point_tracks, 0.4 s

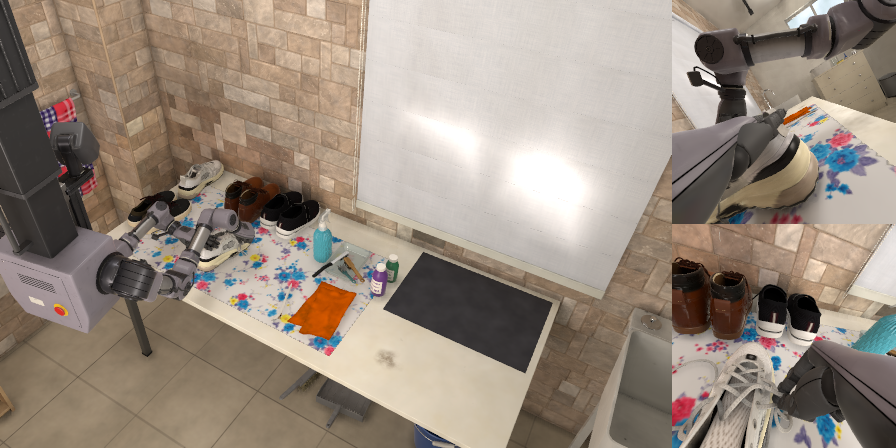R -397 67 2269, -29 63 72, 81 -24 53, 0, tips 11 46 123, 20 47 124, 5 44 68, -11 40 60, -27 38 55. L -562 131 2238, 39 86 33, -84 18 51, 30, tips 57 -103 74, 30 -144 96, 5 -153 102, -20 -144 99, -45 -125 82. Base. Camera 2333, 2 -77 -64
0: (244.1, 220.8, 2.182)
1: (237.1, 239.8, 2.263)
2: (241.4, 238.6, 2.274)
3: (0.011, 0.046, 0.123)
4: (0.020, 0.047, 0.124)
5: (0.005, 0.044, 0.068)
6: (-0.011, 0.040, 0.060)
7: (-0.027, 0.038, 0.055)
10: (183.4, 229.9, 2.199)
11: (193.2, 255.9, 2.251)
12: (202.0, 254.0, 2.226)
13: (0.057, -0.103, 0.074)
14: (0.030, -0.144, 0.096)
15: (0.005, -0.153, 0.102)
16: (-0.020, -0.144, 0.099)
17: (-0.045, -0.125, 0.082)
base: (0.000, 0.000, 0.000)

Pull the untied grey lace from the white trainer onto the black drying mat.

0: (243.8, 217.0, 2.177)
1: (236.7, 237.1, 2.254)
2: (240.9, 235.6, 2.266)
3: (0.016, 0.061, 0.117)
4: (0.019, 0.032, 0.117)
5: (0.005, 0.044, 0.064)
6: (-0.012, 0.042, 0.056)
7: (-0.027, 0.039, 0.051)
10: (184.0, 232.8, 2.205)
11: (193.4, 258.8, 2.254)
12: (199.6, 257.8, 2.238)
13: (0.052, -0.105, 0.074)
14: (0.025, -0.134, 0.106)
15: (0.005, -0.153, 0.103)
16: (-0.014, -0.132, 0.111)
17: (-0.044, -0.121, 0.086)
